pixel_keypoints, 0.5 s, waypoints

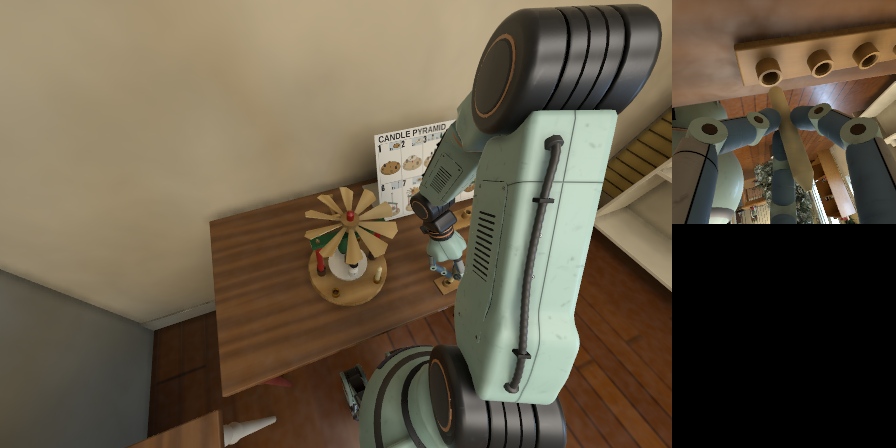R 331 138 690, 43 76 49, 88 -24 -41, 9, tips 0 -12 146, 12 7 146, -11 5 145. Base. Camera 725, 0 -58 -81

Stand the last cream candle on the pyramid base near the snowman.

R606523487612570486619568491t500512493i483488489m515494492 B500500500
